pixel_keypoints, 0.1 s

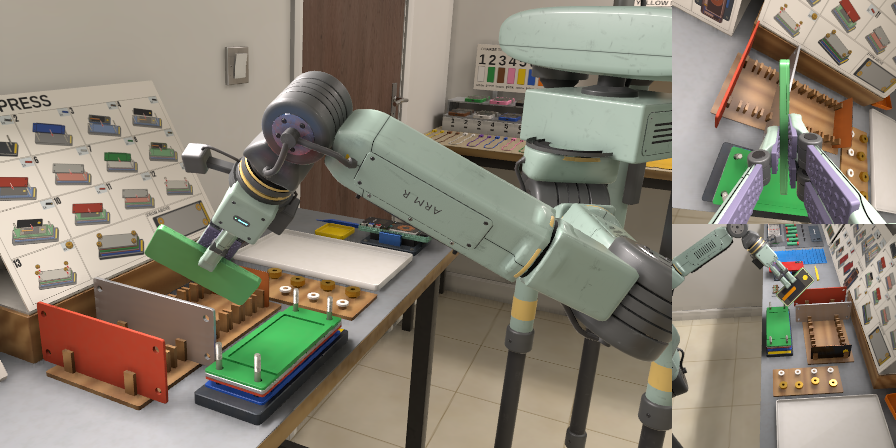R -147 35 765, -49 55 67, 22 -67 71, 7. Base. Camera 1306, 3 -95 -31

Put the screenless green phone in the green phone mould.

R451498501399567513402546503 B500500500
